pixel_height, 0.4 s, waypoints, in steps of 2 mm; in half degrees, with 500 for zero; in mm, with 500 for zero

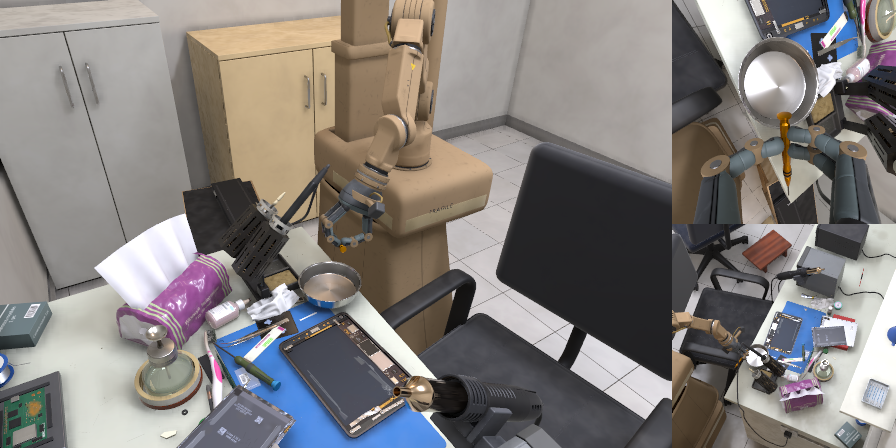R 4 516 706, -43 86 -29, -86 -49 -17, 2, tips 0 -7 107, 10 9 110, -10 9 110. Camera 1337, 0 55 83, 100 0 0

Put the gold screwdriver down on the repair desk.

R332240395526473498498t500515483i500488494m500487493
